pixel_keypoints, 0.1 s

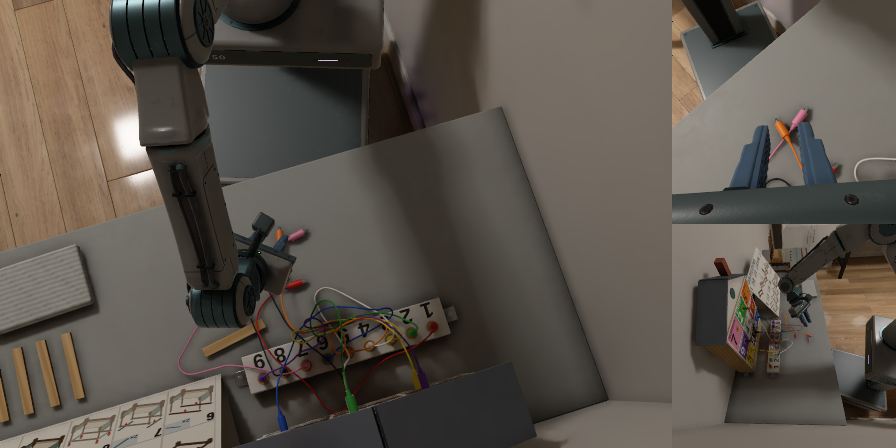R -99 23 1207, 21 -34 92, 93 36 -8, 23. Camera 1309, -1 -21 -98

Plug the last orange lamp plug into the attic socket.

R422567520423517519449524521
